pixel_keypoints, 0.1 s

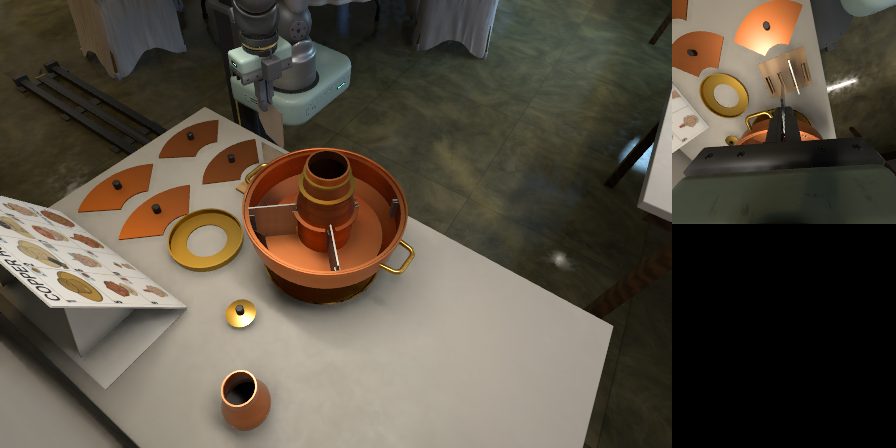R -145 -249 812, -6 61 79, 76 -49 43, 2. Base. Camera 1456, 6 -61 -79

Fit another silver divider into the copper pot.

R443220457443310465449307460 B500500500
